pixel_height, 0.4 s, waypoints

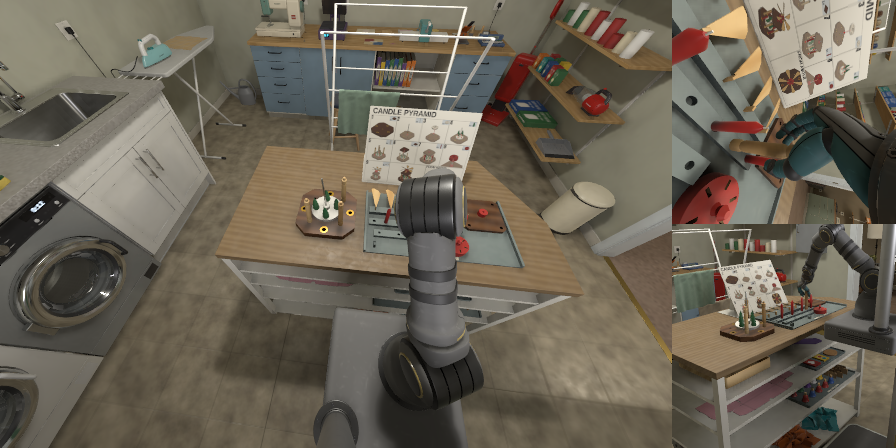R 407 606 477, 48 87 -14, 27 1 96, 32, tips 13 17 104, 20 62 106, 5 62 105. Base. Camera 709, 0 81 58, 100 0 0

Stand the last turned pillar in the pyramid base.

R452213098500500500498t500502500i500497500m500498500 B500500500
